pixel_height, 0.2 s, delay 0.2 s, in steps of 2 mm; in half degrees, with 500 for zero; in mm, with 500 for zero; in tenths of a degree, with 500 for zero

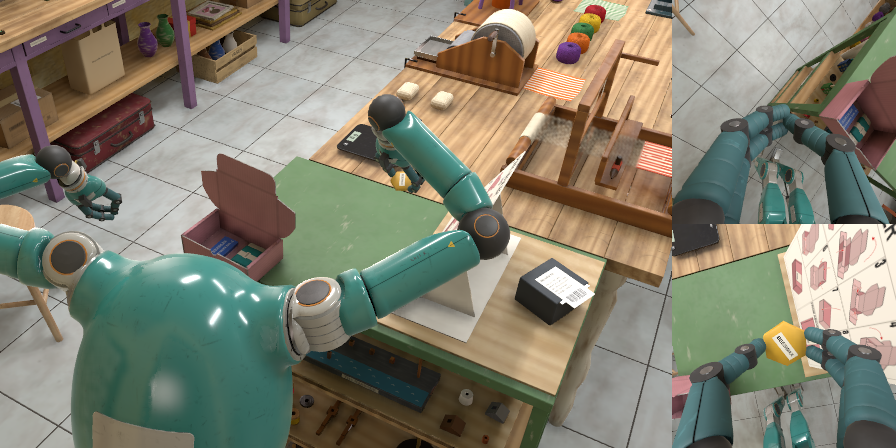R 165 892 1256, 23 90 36, 78 6 -63, 42, tips 0 -28 145, 12 30 146, -12 32 146. L -525 1057 1323, 25 88 40, 93 -33 15, 0, tips 0 7 145, 12 -2 146, -12 -2 146. Base. Camera 2057, 1 63 77, 100 -2 0

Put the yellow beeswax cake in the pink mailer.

R358188570493494503485t500511497i500487497m500494498 L109211500t500499499i500501500m500500500 B500500500
